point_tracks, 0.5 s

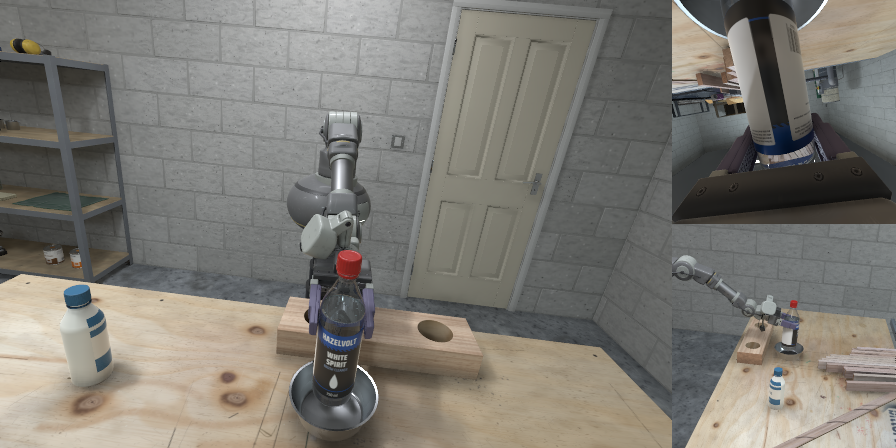R 8 147 486, -2 58 -82, 100 8 4, 70. Camera 484, 9 -94 -34
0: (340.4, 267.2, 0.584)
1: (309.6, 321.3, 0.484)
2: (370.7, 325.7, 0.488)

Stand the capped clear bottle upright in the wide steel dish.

0: (339.4, 286.4, 0.594)
1: (312.0, 343.3, 0.495)
2: (365.8, 347.1, 0.498)
